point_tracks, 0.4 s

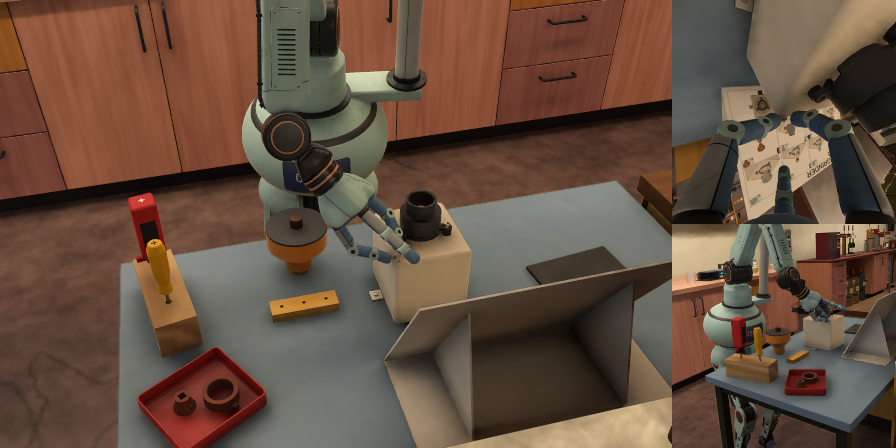R 89 43 1132, 66 71 25, 74 -58 -33, 61, tips 0 -13 146, 15 8 147, -74 43 147. Base. Camera 886, -3 -79 -61
0: (341.2, 196.2, 1.103)
1: (371.0, 263.6, 1.146)
2: (409.8, 235.2, 1.119)
3: (0.000, -0.013, 0.146)
4: (0.015, 0.008, 0.147)
5: (-0.074, 0.043, 0.147)
base: (0.000, 0.000, 0.000)

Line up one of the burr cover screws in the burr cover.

0: (342.7, 199.2, 1.102)
1: (372.7, 266.4, 1.145)
2: (411.0, 238.4, 1.119)
5: (-0.076, 0.044, 0.145)
